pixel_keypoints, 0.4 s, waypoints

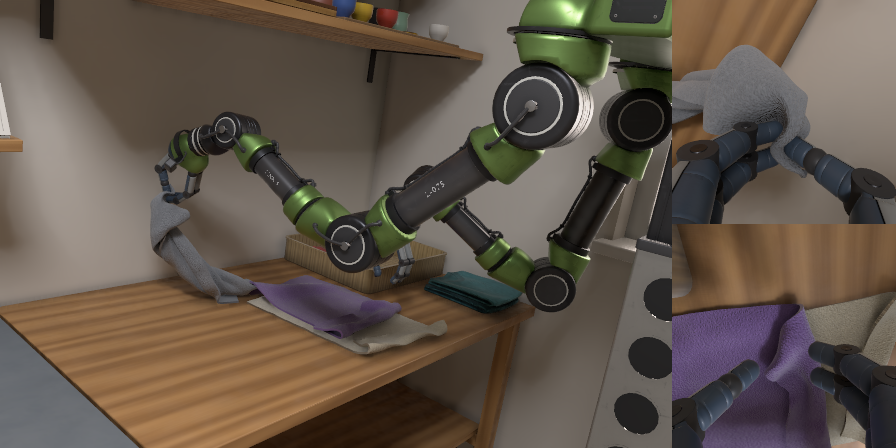R 121 117 1428, -10 97 20, 72 21 -66, 39, tips 0 -28 146, 12 28 147, -12 28 147. L -360 -67 1316, -48 70 52, -79 -61 9, 0, tips 0 8 142, 12 -9 144, -12 -8 145. Base. Camera 533, 13 -96 -23

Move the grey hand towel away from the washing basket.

R556498500541568498559576502t500500500i500500500m500499500 L325470441309544432318549433t500482491i500513494m500515493 B500500500
